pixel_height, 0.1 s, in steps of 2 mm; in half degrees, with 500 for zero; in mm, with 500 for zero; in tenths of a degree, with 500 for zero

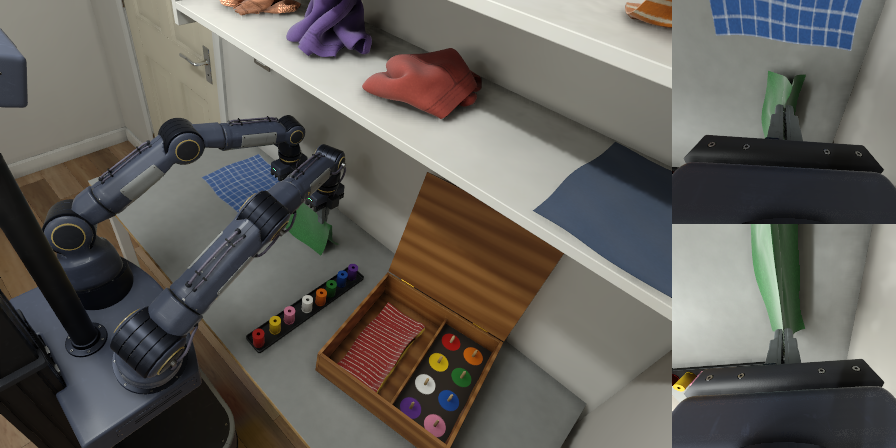R 52 922 946, 0 100 0, 74 0 67, 2. L -61 923 1072, 0 100 0, 73 0 68, 2. Base. Camera 1835, 7 70 71, 99 -10 0

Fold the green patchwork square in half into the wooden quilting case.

R320214464500502500501 L287184464500502500501 B500500500
